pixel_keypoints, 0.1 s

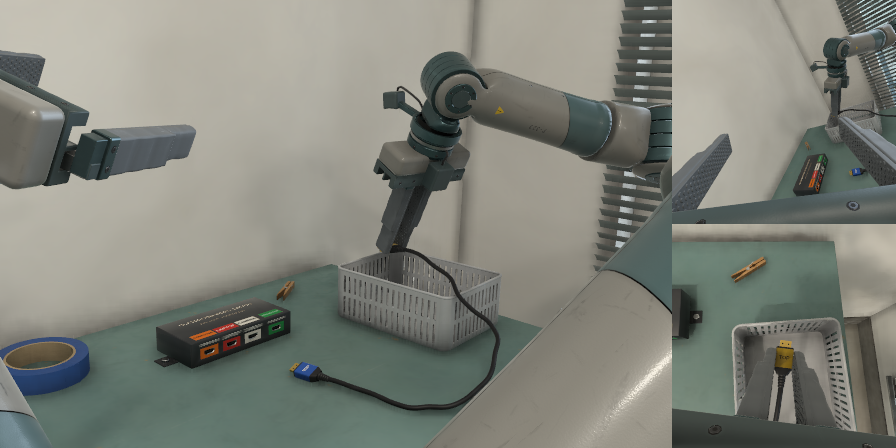R 85 26 1051, -26 79 55, 82 -13 56, 20. L -180 -91 538, 25 -16 96, 89 42 -16, 128. Camera 395, 2 -97 -24

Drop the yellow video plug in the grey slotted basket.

R578460511548557515557555505 L155321501348380501188266500
